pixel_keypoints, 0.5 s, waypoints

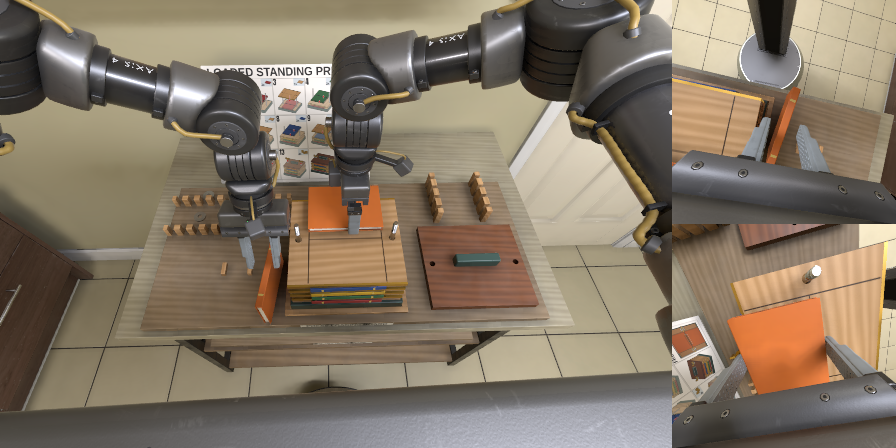R 32 -38 670, 0 55 84, 3 83 -55, 105. L -135 68 611, 1 81 58, -100 2 -2, 38. Base. Camera 723, 0 -55 -84

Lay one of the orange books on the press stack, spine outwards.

R517409500513439495516505504 L418485508412558518441562512
